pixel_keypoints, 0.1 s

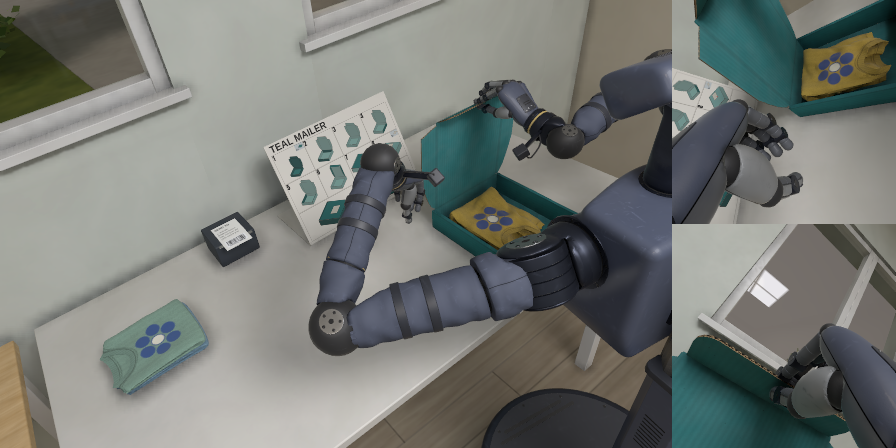R 343 -288 1144, -47 -16 87, -34 -88 -34, 0, tips 14 38 125, 20 51 126, 4 52 124, -13 52 122, -28 54 109. L 170 -27 1082, 14 76 64, -46 62 -64, 26, tips 15 -26 125, 21 -68 125, 4 -68 125, -13 -67 122, -27 -69 109. Base. Camera 902, -14 -76 -63

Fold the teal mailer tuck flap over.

R683319506642326503641314503t503524491i499486495m500498499r501497499l501499500 L572414501571489503577472499t500500500i500499500m500500500r500500500l500500500
